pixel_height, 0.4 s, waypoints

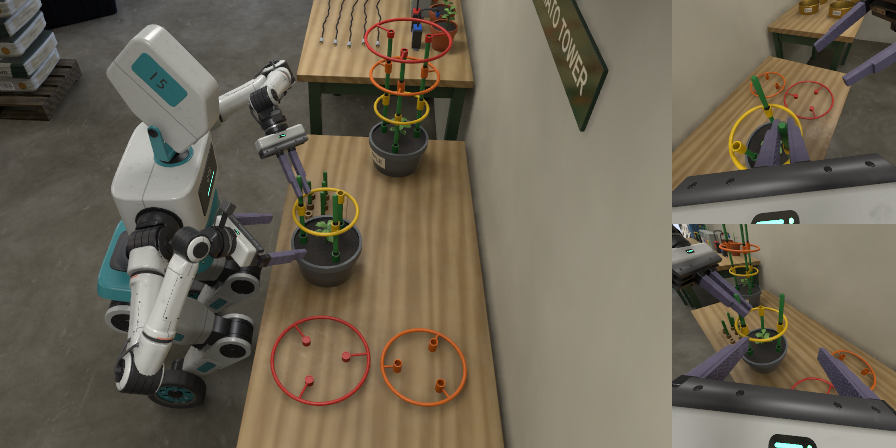R -131 989 886, 66 52 55, 62 4 -78, 128. L -94 1011 1065, 39 66 -64, -86 0 -51, 13. Base. Camera 1333, 0 73 68, 100 1 0

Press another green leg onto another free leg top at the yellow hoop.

R283235344500500500500 L302189326503502502487 B500500500
